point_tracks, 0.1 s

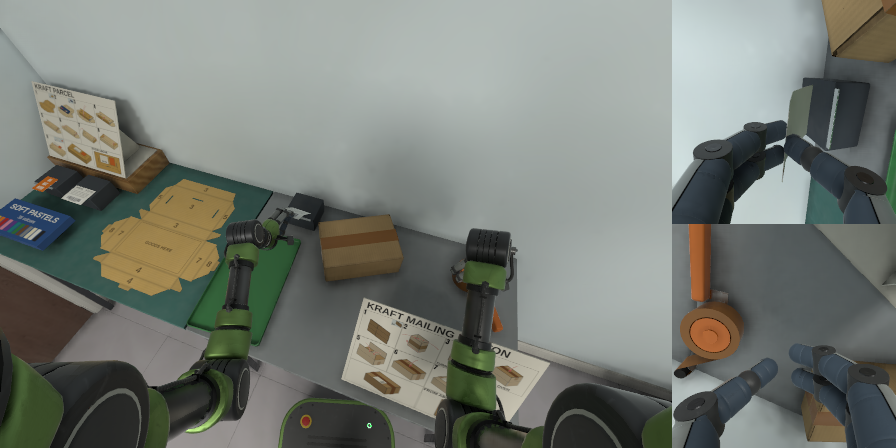R 354 134 804, -9 48 87, -93 28 -25, 10, tips 0 -14 146, 12 13 147, -12 13 147. L -159 -26 960, 37 -49 79, -15 81 57, 0, tips 0 8 144, 12 -5 147, -12 -4 146. Base. Camera 949, 0 -59 -81
0: (487.1, 255.2, 0.699)
1: (467.6, 270.1, 0.807)
2: (458.8, 273.5, 0.800)
3: (0.000, -0.014, 0.146)
4: (0.012, 0.013, 0.147)
5: (-0.012, 0.013, 0.147)
10: (266.7, 234.4, 0.865)
11: (286.6, 217.7, 0.966)
12: (286.9, 212.7, 0.954)
13: (0.000, 0.008, 0.144)
14: (0.012, -0.005, 0.147)
15: (-0.012, -0.004, 0.146)
base: (0.000, 0.000, 0.000)

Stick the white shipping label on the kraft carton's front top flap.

0: (469.7, 241.4, 0.731)
1: (450.6, 255.7, 0.842)
2: (441.8, 258.3, 0.834)
10: (275.5, 224.2, 0.860)
11: (299.1, 211.2, 0.957)
12: (300.1, 206.3, 0.945)
13: (0.000, -0.002, 0.140)
14: (0.012, 0.005, 0.142)
15: (-0.012, 0.006, 0.141)
